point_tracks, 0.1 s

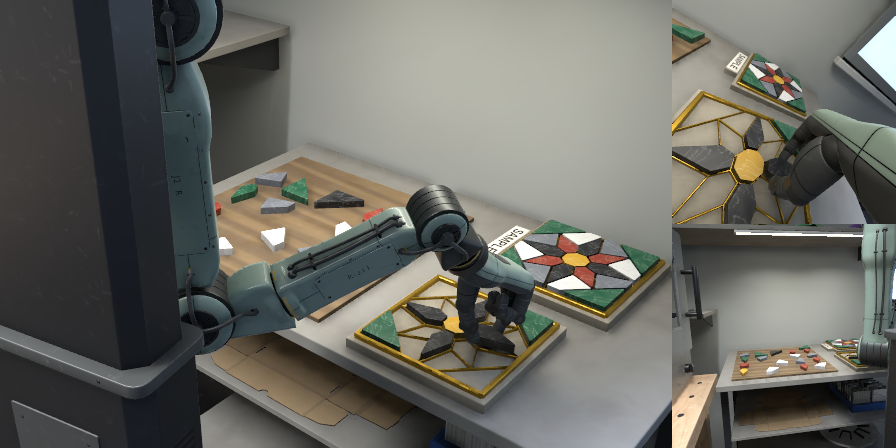R 231 160 1352, -1 88 47, 88 -22 42, 16, tips 20 31 148, 21 78 150, 8 54 76, -14 51 67. Base. Camera 821, 1 -88 -47
0: (494.0, 259.9, 1.295)
1: (477.1, 331.1, 1.344)
2: (496.3, 324.7, 1.359)
3: (0.020, 0.031, 0.148)
4: (0.021, 0.078, 0.150)
5: (0.008, 0.054, 0.076)
6: (-0.014, 0.051, 0.067)
base: (0.000, 0.000, 0.000)

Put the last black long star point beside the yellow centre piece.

0: (493.7, 262.6, 1.298)
1: (480.9, 332.2, 1.350)
2: (492.2, 328.4, 1.359)
3: (0.021, 0.042, 0.146)
4: (0.022, 0.068, 0.147)
6: (-0.014, 0.051, 0.068)
